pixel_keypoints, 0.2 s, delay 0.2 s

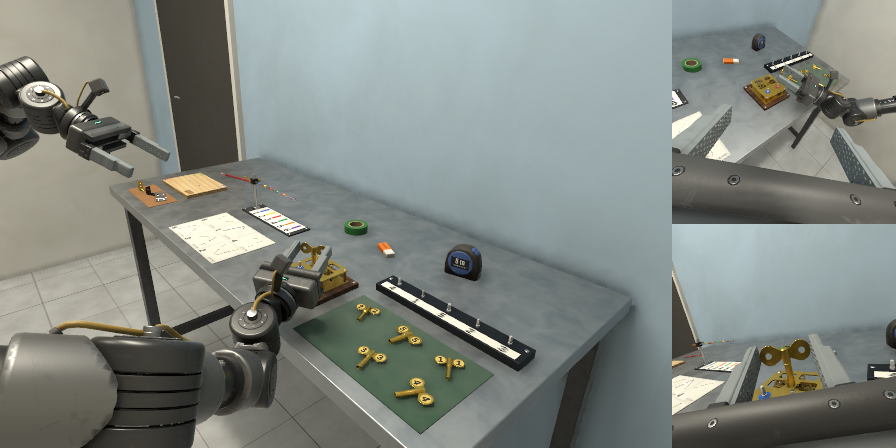R -47 50 822, 37 -56 74, 93 15 -35, 54. L -356 -117 816, 88 47 2, -18 37 -91, 110. Camera 470, 0 -92 -39

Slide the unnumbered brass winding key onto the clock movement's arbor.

R444605506460537502488544508
